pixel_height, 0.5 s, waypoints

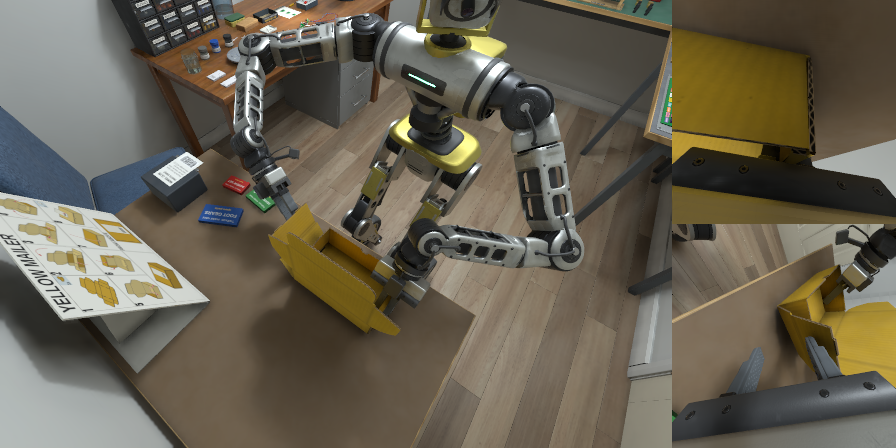R -103 613 438, 50 64 -59, 42 -77 -48, 59. L 102 667 212, -39 79 -47, 78 1 -63, 10. Base. Camera 691, 1 83 56, 100 -1 0

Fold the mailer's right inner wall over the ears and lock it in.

R304233080499481498505 L379312023499502500490 B500500500
